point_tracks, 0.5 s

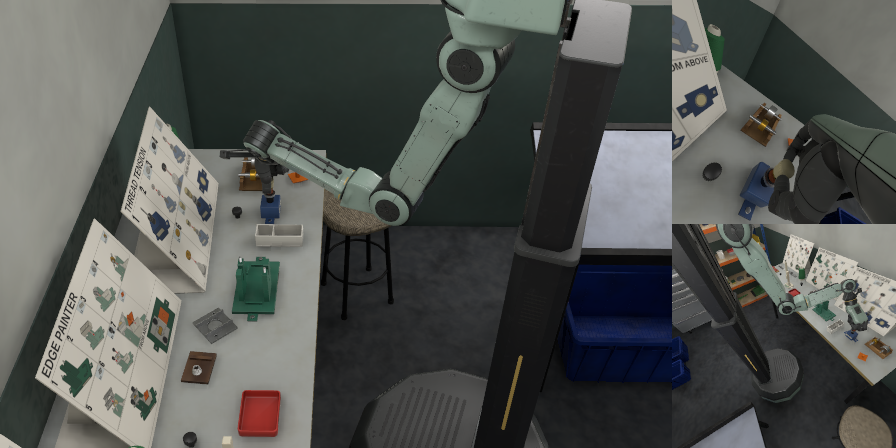R -172 -103 1964, 2 76 65, 10 -65 75, 10, tips 23 35 128, 23 76 131, 8 53 78, -13 50 70. Base. Camera 1313, -1 -75 -66
0: (265.6, 146.2, 1.886)
1: (268.5, 187.3, 1.953)
2: (270.3, 180.3, 1.975)
3: (0.023, 0.035, 0.128)
4: (0.023, 0.076, 0.131)
5: (0.008, 0.053, 0.078)
6: (-0.013, 0.050, 0.070)
base: (0.000, 0.000, 0.000)

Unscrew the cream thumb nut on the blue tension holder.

0: (265.4, 145.7, 1.887)
1: (270.8, 185.0, 1.960)
2: (267.0, 181.1, 1.973)
3: (0.023, 0.040, 0.127)
4: (0.025, 0.069, 0.128)
5: (0.008, 0.054, 0.076)
6: (-0.013, 0.051, 0.068)
